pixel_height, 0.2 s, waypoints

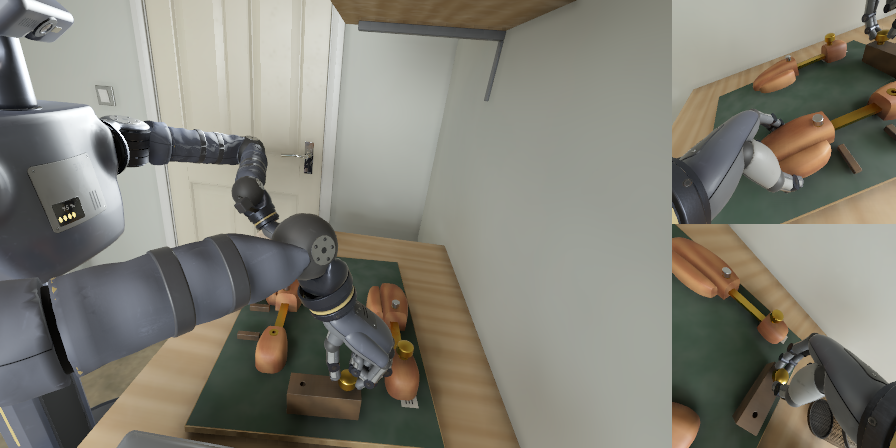R 48 379 331, -17 99 -1, 98 17 5, 19, tips 15 30 124, 24 62 125, 6 65 125, -10 40 60, -21 40 54. L -78 429 617, -1 94 -34, -100 0 3, 77, tips 15 -3 125, 24 -96 126, 6 -94 126, -10 -43 56, -22 -42 51. Base. Camera 461, 3 41 91, 100 -8 0

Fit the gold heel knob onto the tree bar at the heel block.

R343347121500500500486t501509498i499496499m500494498r500501497l500501497 L286280032499501500485t501484500i499507501m500511500r500500500l500500500 B500500500
